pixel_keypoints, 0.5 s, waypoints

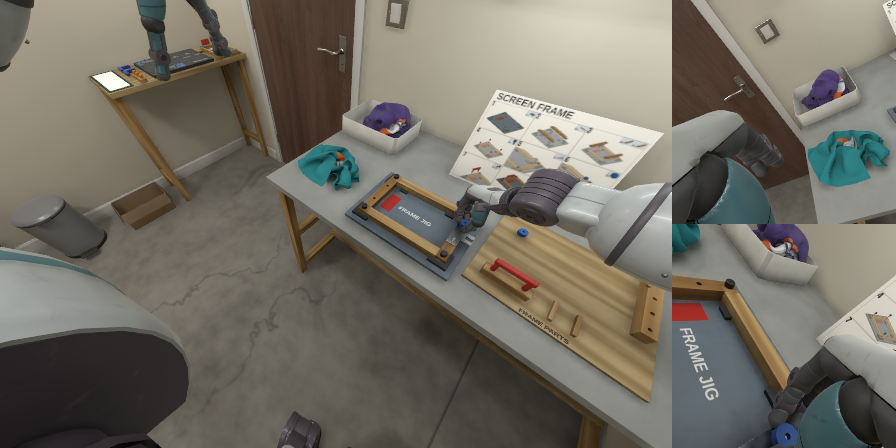R 378 -4 687, 0 62 79, 9 -78 62, 19, tips 22 38 153, 34 75 154, 9 80 155. L -270 -317 448, 0 62 79, -46 70 -55, 119, tips 21 13 152, 30 -130 154, 6 -130 154. Base. Camera 601, 0 -62 -78

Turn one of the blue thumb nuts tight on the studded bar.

R648452500630507494626487506t499494500i499510500m500504499 L321124498327268498385234499 B500500500
